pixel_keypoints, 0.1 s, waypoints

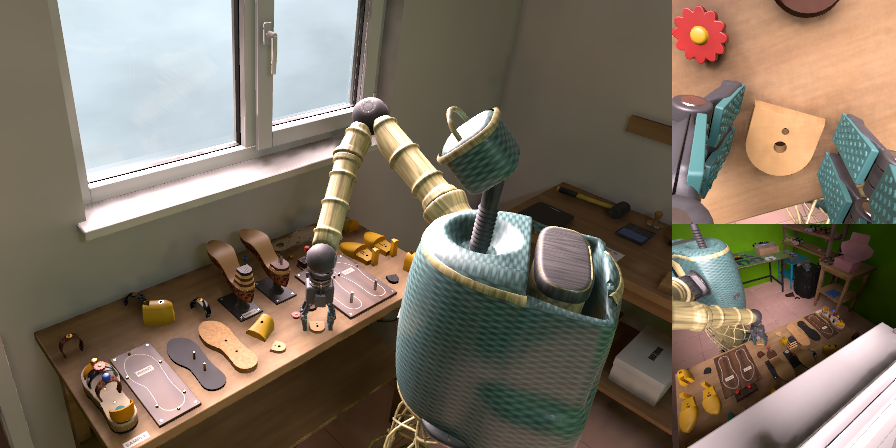R -57 296 1719, -7 86 51, 99 0 13, 64. Base. Camera 1151, 7 -86 -51

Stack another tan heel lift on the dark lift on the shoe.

R483597500474644501487643498 B500500501
